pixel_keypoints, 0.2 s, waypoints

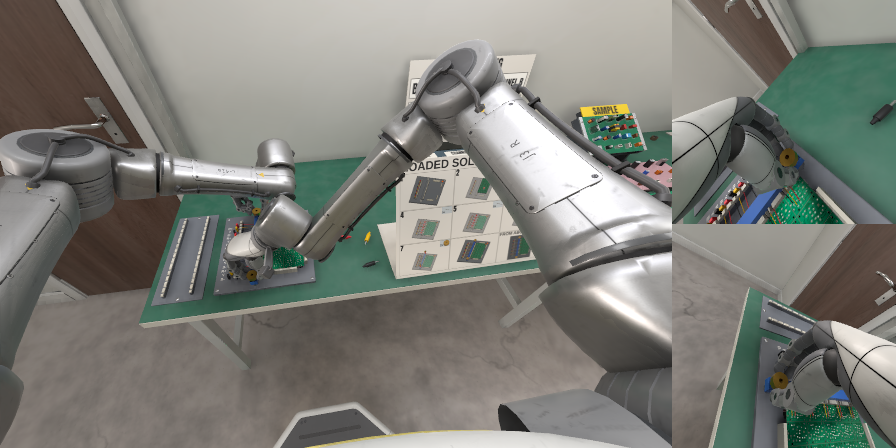R -204 121 630, 0 66 75, -97 -18 16, 22, tips 15 31 135, 26 69 136, 7 70 135, -11 44 71. L -237 -42 773, 0 66 75, 97 18 -16, 24, tips 15 -29 134, 25 -69 135, 7 -69 135, -11 -43 71. Base. Camera 598, 0 -66 -75

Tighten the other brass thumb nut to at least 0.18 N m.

R401528497422575498409571496t500501500i500499500m500496501r500500501 L409430499426479500414477498t501500501i500505500m500505500r500500501 B500500500
